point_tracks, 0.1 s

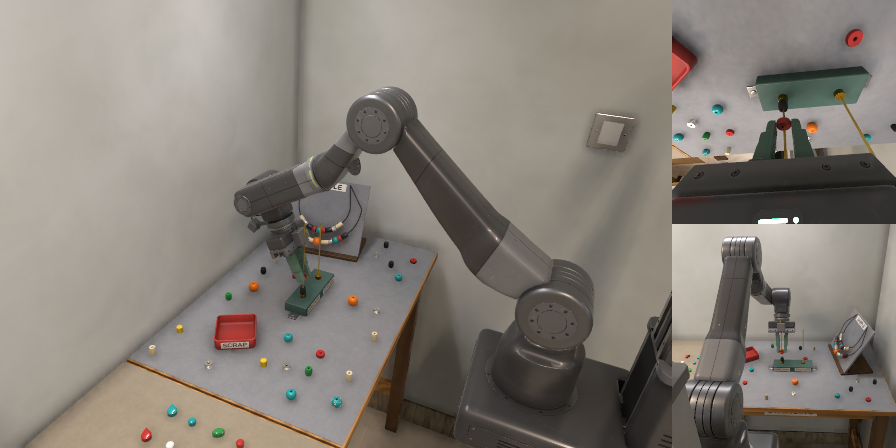R -80 121 1168, 34 90 28, 40 -41 82, 19. Base. Camera 748, 5 -88 -47
0: (283.6, 228.5, 1.135)
1: (298.0, 277.0, 1.152)
2: (305.4, 269.0, 1.185)
base: (0.000, 0.000, 0.000)

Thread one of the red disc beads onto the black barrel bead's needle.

0: (283.7, 229.3, 1.135)
1: (298.5, 277.4, 1.154)
2: (305.2, 270.2, 1.183)
